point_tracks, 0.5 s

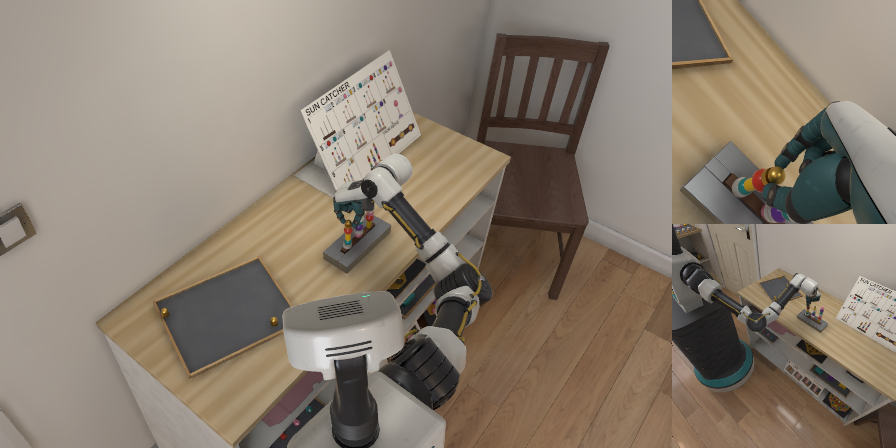R 32 -8 1577, 0 69 72, -90 -31 30, 8, tips 16 30 125, 16 61 126, 6 44 70, -10 40 62, -21 40 57. Base. Camera 2063, 0 -70 -72
0: (348.1, 185.6, 1.490)
1: (352.3, 221.5, 1.573)
2: (342.6, 218.1, 1.581)
3: (0.016, 0.030, 0.125)
4: (0.016, 0.061, 0.126)
5: (0.006, 0.044, 0.070)
6: (-0.010, 0.040, 0.062)
7: (-0.021, 0.040, 0.057)
base: (0.000, 0.000, 0.000)

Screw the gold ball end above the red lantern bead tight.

0: (348.0, 185.6, 1.490)
1: (350.9, 221.0, 1.574)
2: (343.9, 218.6, 1.580)
3: (0.003, 0.037, 0.124)
4: (0.028, 0.055, 0.125)
6: (-0.010, 0.041, 0.062)
